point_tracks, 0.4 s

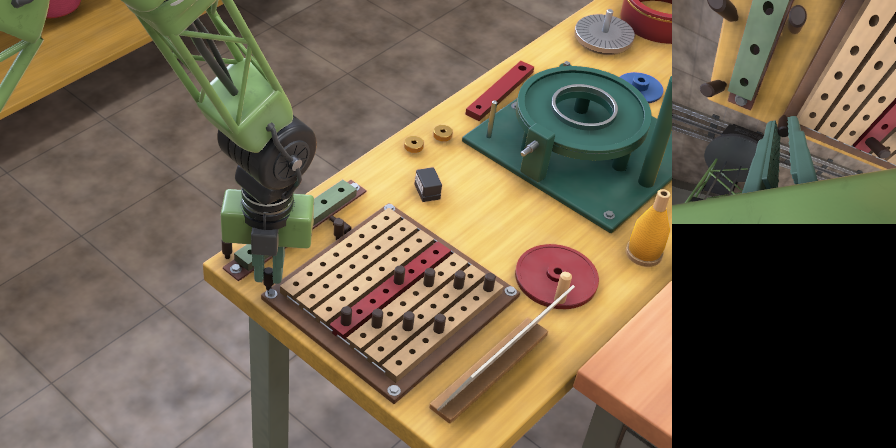R -89 73 1480, -3 70 71, 100 7 -2, 13. Camera 1134, 4 -70 -71
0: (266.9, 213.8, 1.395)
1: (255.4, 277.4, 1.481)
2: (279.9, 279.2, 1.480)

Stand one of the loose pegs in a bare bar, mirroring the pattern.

0: (266.8, 206.4, 1.386)
1: (259.9, 271.1, 1.471)
2: (275.3, 272.3, 1.471)
